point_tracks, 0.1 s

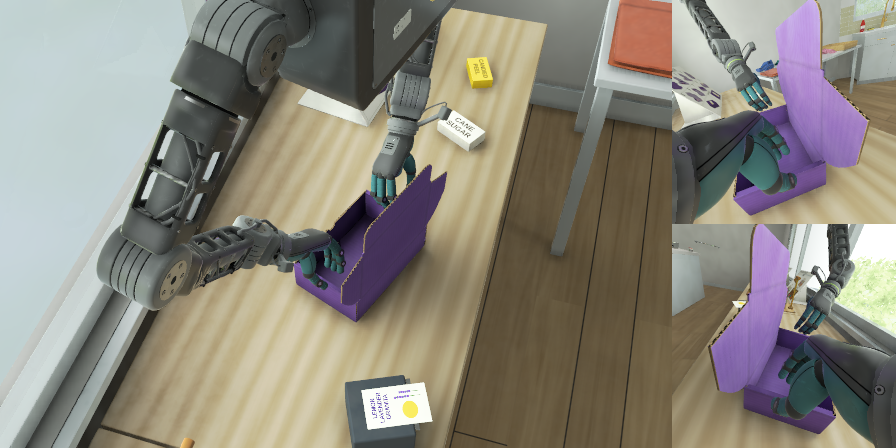R 139 -50 1756, 24 81 53, -66 54 -53, 30, tips 15 24 124, 21 69 126, 4 69 125, -13 70 121. L -11 99 1642, 37 69 62, -61 68 -40, 29, tips 15 -25 124, 21 -69 125, 4 -69 125, -13 -70 121. Base. Camera 1455, -2 -62 -78
0: (390.4, 148.8, 1.692)
1: (409.8, 192.5, 1.769)
2: (395.0, 205.1, 1.743)
3: (0.015, 0.024, 0.124)
4: (0.021, 0.069, 0.126)
5: (0.004, 0.069, 0.125)
6: (-0.013, 0.070, 0.121)
10: (304.5, 231.5, 1.568)
11: (321.3, 283.4, 1.632)
12: (336.8, 265.3, 1.652)
13: (0.015, -0.025, 0.124)
14: (0.021, -0.069, 0.125)
15: (0.004, -0.069, 0.125)
16: (-0.013, -0.070, 0.121)
base: (0.000, 0.000, 0.000)

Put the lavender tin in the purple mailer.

0: (400.4, 135.9, 1.693)
1: (419.7, 175.1, 1.787)
2: (394.2, 196.4, 1.739)
3: (0.015, 0.000, 0.124)
4: (0.021, 0.093, 0.126)
5: (0.004, 0.088, 0.126)
6: (-0.012, 0.090, 0.122)
10: (295.3, 230.9, 1.548)
11: (303.8, 287.9, 1.614)
12: (331.3, 254.4, 1.648)
13: (0.015, -0.001, 0.124)
14: (0.021, -0.093, 0.125)
15: (0.004, -0.091, 0.125)
16: (-0.013, -0.089, 0.122)
